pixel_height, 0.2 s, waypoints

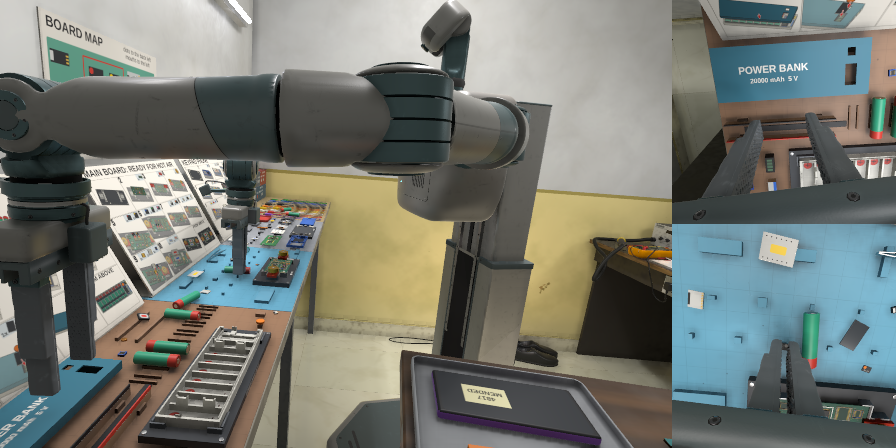R -221 327 887, 0 100 0, 9 0 100, 7. L -277 256 360, 0 100 0, -4 0 100, 50. Base. Camera 352, 2 21 98, 100 -7 0

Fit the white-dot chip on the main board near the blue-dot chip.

R240258050500493500493 L064363096 B500500500
